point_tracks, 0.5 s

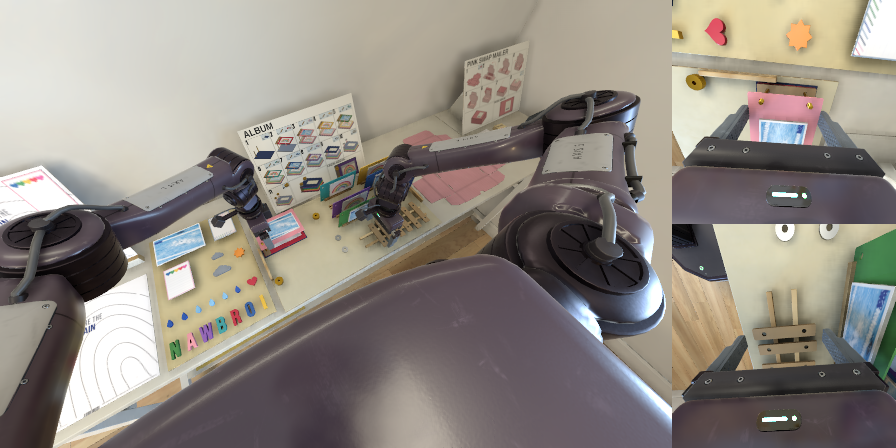R 147 21 752, 0 53 85, -50 -74 46, 110. L -232 29 724, 2 54 84, -50 -72 48, 99. Base. Head -31 58. Camera 700, 0 -53 -85
0: (385.5, 208.3, 0.650)
1: (390.6, 244.1, 0.723)
2: (367.8, 215.2, 0.782)
10: (250.9, 210.2, 0.623)
11: (257.1, 219.0, 0.752)
12: (270.0, 246.2, 0.696)
base: (0.000, 0.000, 0.000)
head: (-0.537, 1.012)

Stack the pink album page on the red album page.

0: (384.1, 212.4, 0.670)
1: (387.1, 244.5, 0.747)
2: (368.7, 220.8, 0.796)
10: (255.6, 218.1, 0.659)
11: (260.2, 224.3, 0.791)
12: (273.9, 253.0, 0.728)
